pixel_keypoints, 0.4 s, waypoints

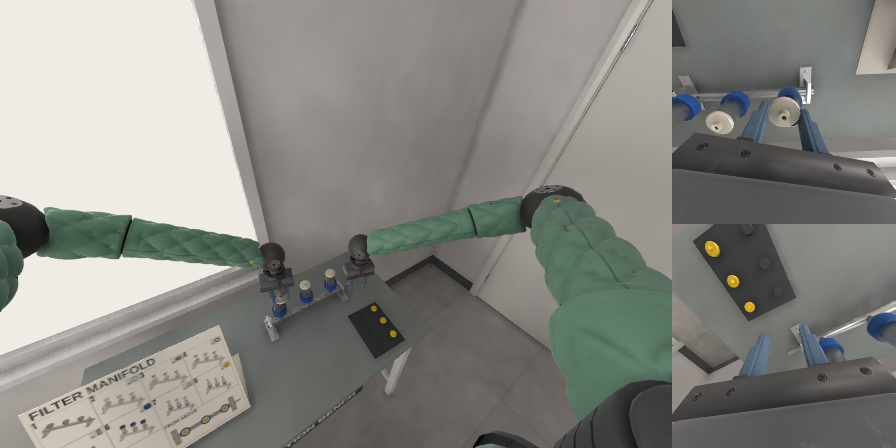R 84 247 893, -1 81 59, -96 15 -22, 42. L -204 269 825, 0 81 59, -96 16 -22, 41. Base. Camera 1710, 0 -81 -59

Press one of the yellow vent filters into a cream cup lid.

R545586464548614466533619466 L434568519432603519445599516
